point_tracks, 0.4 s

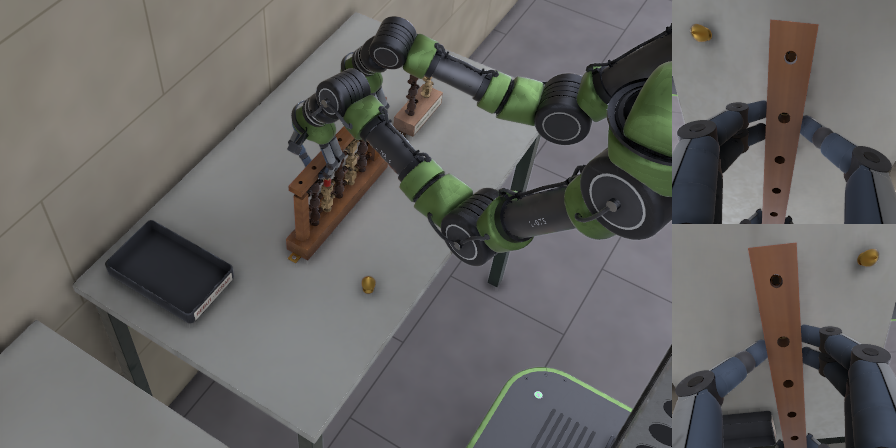R 54 -227 1799, 3 64 77, 83 42 -37, 23, tips 0 -20 144, 12 20 146, -12 20 146. L -39 -118 1712, 3 64 77, -83 -41 37, 24, tips 0 20 144, 12 -20 146, -12 -20 146. Base. Camera 1481, 0 -62 -78
0: (360.4, 71.3, 1.707)
1: (352.0, 111.4, 1.807)
2: (369.3, 119.1, 1.791)
3: (0.000, -0.020, 0.144)
4: (0.012, 0.020, 0.146)
5: (-0.012, 0.020, 0.146)
10: (312.5, 120.7, 1.620)
11: (306.5, 160.1, 1.720)
12: (324.4, 168.5, 1.704)
13: (0.000, 0.020, 0.144)
14: (0.012, -0.020, 0.146)
15: (-0.012, -0.020, 0.146)
base: (0.000, 0.000, 0.000)

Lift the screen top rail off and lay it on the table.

0: (376.4, 64.8, 1.666)
1: (370.3, 107.6, 1.764)
2: (382.0, 112.7, 1.753)
3: (0.000, 0.005, 0.132)
4: (0.012, -0.002, 0.137)
5: (-0.012, -0.003, 0.137)
10: (328.6, 114.9, 1.580)
11: (324.8, 157.1, 1.677)
12: (336.9, 162.6, 1.667)
13: (0.000, -0.006, 0.132)
14: (0.012, 0.002, 0.137)
15: (-0.012, 0.000, 0.138)
